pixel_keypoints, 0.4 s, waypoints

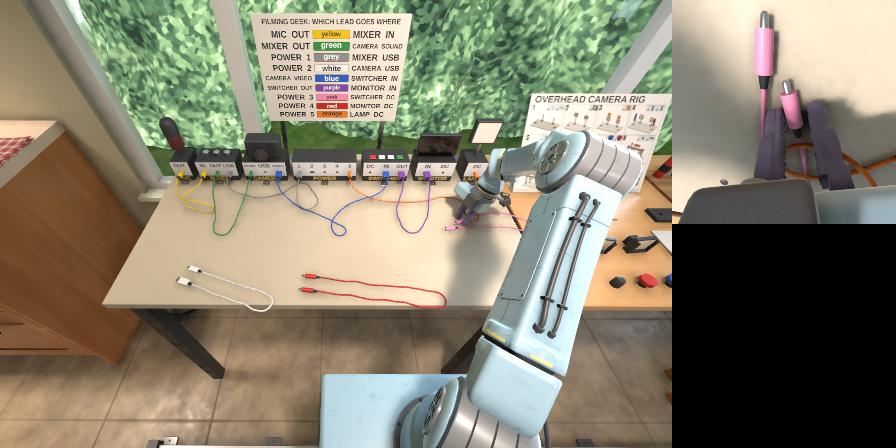R 383 -11 877, -26 72 64, -39 -69 61, 18. Base. Head 0 49. Camera 1469, 0 -66 -75

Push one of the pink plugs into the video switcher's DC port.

R650445500628496506624490494 B500500500 E499500
